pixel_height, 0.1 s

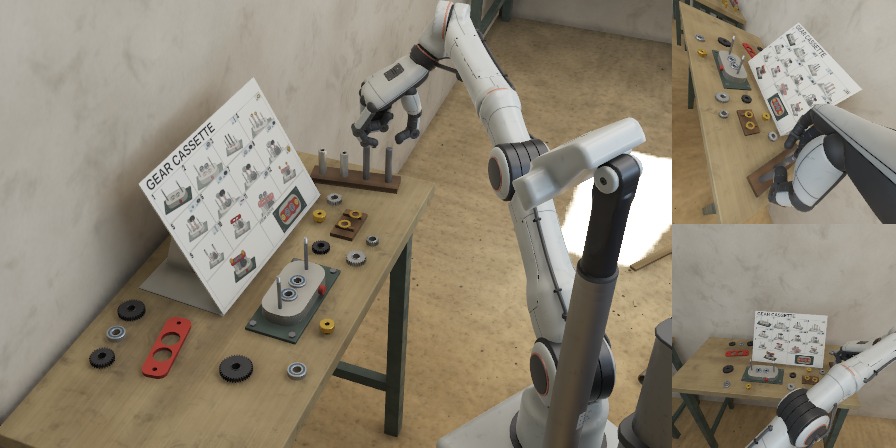R 100 1128 1711, -3 100 -1, -95 -3 -30, 21, tips 24 37 155, 24 96 157, 9 62 105, -14 57 94, -30 55 85. Base. Camera 1246, 0 62 79, 100 1 0

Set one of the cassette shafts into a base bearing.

R387145106501500499500t499499500i500500500m500500499r500500500l500501500
